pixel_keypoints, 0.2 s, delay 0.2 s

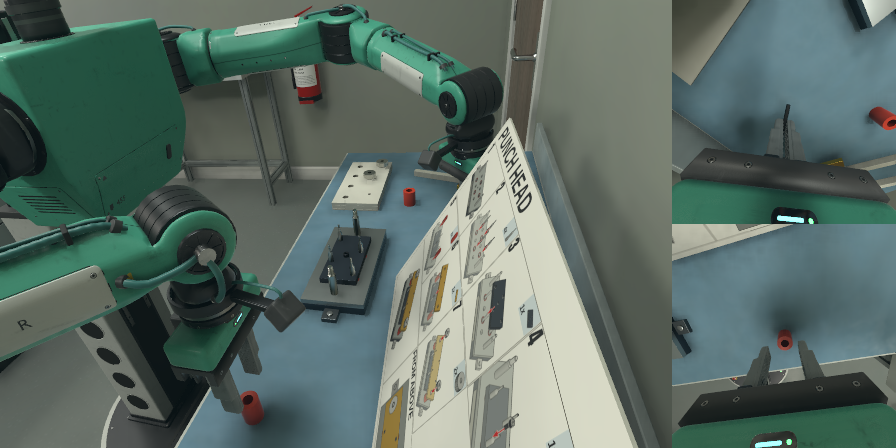R -108 182 474, 12 84 54, -26 55 -80, 40. L 239 -23 732, 19 80 57, -41 -46 79, 4. Base. Camera 454, -13 -83 -54

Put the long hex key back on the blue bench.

R377621500417703500394770500 L640414523634499514638508519 B500500500
